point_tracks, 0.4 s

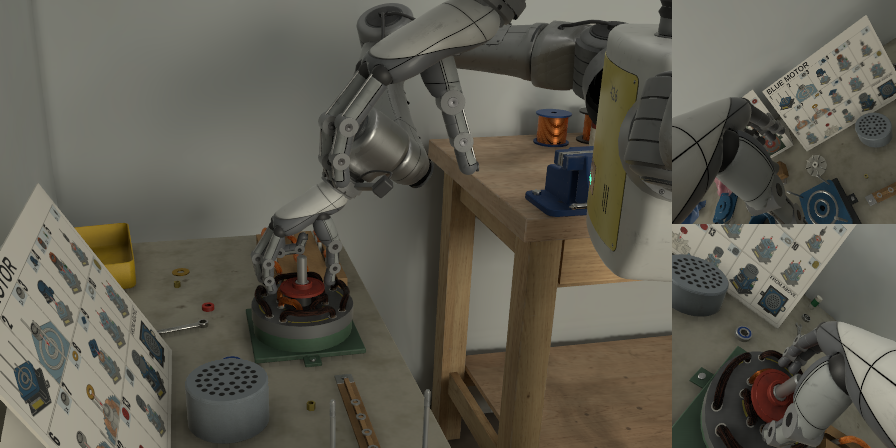R -52 83 1145, -1 94 35, -98 6 -18, 71, tips 12 8 134, 26 94 135, 7 95 135, -11 43 71. L 59 -55 693, 0 94 35, 97 -8 22, 104, tips 9 10 133, 25 -112 135, 6 -113 135, -11 -113 131. Base. Camera 566, 0 -94 -35
0: (299.0, 202.1, 1.103)
1: (330.0, 276.8, 1.153)
2: (269.1, 281.3, 1.137)
3: (0.012, 0.008, 0.134)
4: (0.026, 0.094, 0.135)
5: (0.007, 0.095, 0.135)
6: (-0.011, 0.043, 0.071)
10: (405.0, 23.7, 0.651)
11: (465.2, 157.1, 0.707)
12: (333.4, 166.1, 0.680)
13: (0.009, 0.010, 0.133)
14: (0.025, -0.112, 0.135)
15: (0.006, -0.113, 0.135)
16: (-0.011, -0.113, 0.131)
base: (0.000, 0.000, 0.000)

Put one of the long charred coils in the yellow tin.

0: (299.1, 206.0, 1.105)
1: (326.4, 280.7, 1.154)
2: (272.6, 284.6, 1.140)
3: (0.012, 0.011, 0.134)
4: (0.026, 0.088, 0.135)
5: (0.007, 0.088, 0.135)
10: (405.3, 23.7, 0.651)
11: (465.4, 157.1, 0.707)
12: (333.6, 166.0, 0.679)
